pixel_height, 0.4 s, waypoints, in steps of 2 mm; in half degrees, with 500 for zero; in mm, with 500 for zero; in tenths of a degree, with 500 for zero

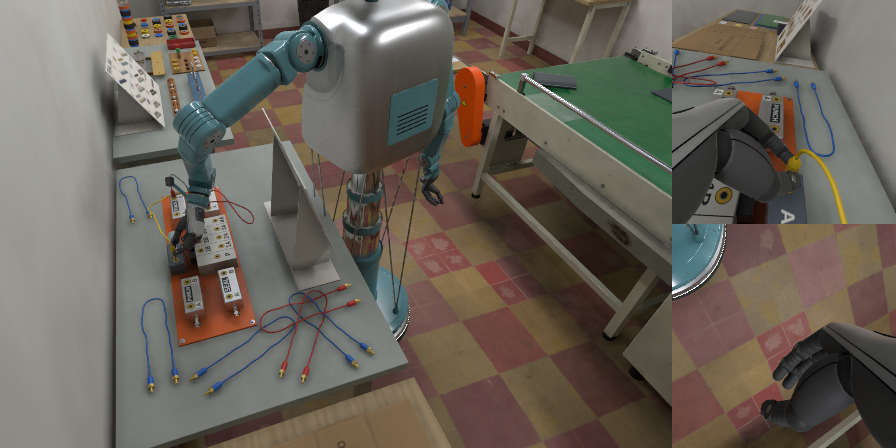R 452 1192 1481, 60 70 -39, -37 67 64, 25, tips 15 27 124, 21 67 125, 4 67 126. L -440 904 895, -63 67 -40, -62 -11 78, 2, tips 12 -34 124, 16 -57 125, 7 -45 63. Base. Camera 1795, 1 67 75, 100 -2 0

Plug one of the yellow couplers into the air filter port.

R437201301500499500501t500500500i500500500m500500499 L174249443501500501498t503491497i501509497m500500500 B500499500
